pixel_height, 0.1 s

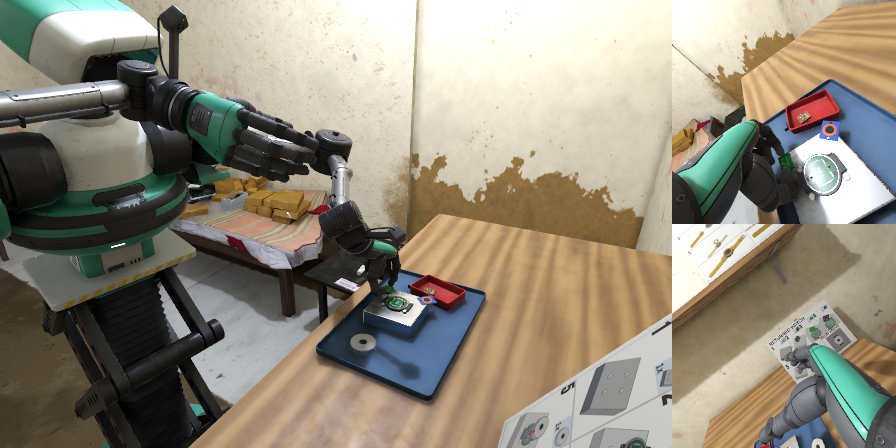R -57 103 540, 87 35 34, 34 6 -94, 96, tips 15 -12 123, 21 106 124, 4 106 125, -13 107 122, -28 104 102. L 94 468 731, 11 99 -8, -58 0 -82, 10, tips 17 -28 107, 18 -64 108, 6 -43 71, -10 -40 63, -21 -39 56. Base. Camera 502, -1 39 92, 100 3 0

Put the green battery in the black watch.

R295136399 L386287041500500500497t500498499i500504499m500500498r500499498l500499498 B500500500
